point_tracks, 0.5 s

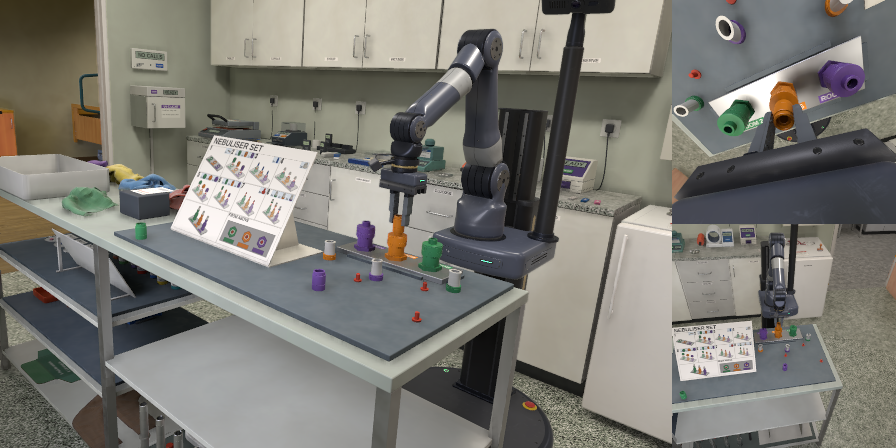R 157 -11 1275, -6 97 25, -68 -22 69, 28. Base. Camera 421, 6 -97 -25
0: (403.0, 170.2, 1.244)
1: (405.9, 220.5, 1.258)
2: (391.1, 216.3, 1.291)
base: (0.000, 0.000, 0.000)

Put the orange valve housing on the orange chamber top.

0: (402.8, 172.4, 1.246)
1: (408.1, 223.3, 1.255)
2: (388.6, 217.7, 1.298)
